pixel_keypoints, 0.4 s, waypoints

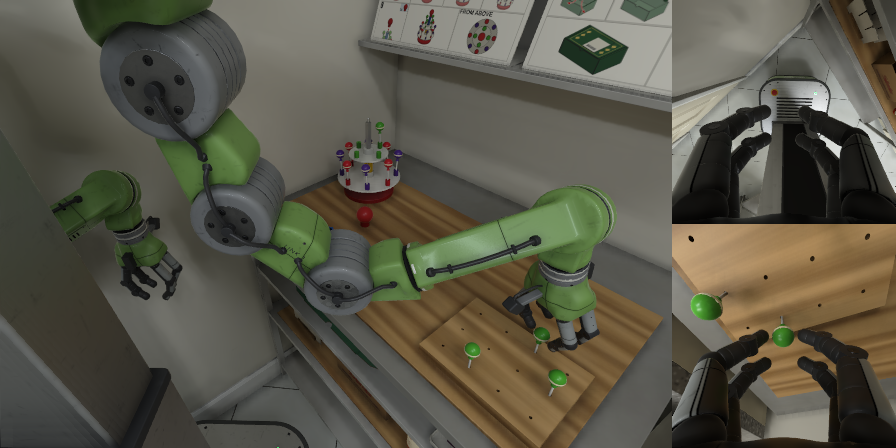R 358 173 627, 27 72 65, -35 -55 76, 32, tips 18 -24 147, 18 23 147, -18 24 147, -18 -24 147. L -393 143 836, 5 80 60, 100 -1 -7, 29, tips 18 23 147, 18 -22 146, -18 -22 146, -18 22 146. Base. Camera 619, -6 -80 -60

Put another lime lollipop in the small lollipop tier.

R721587502723668506702638497t500506500i500494500m500494500r500505500 L304533500335594500312594500t500501500i500500501m500500501r500500501 B500500500
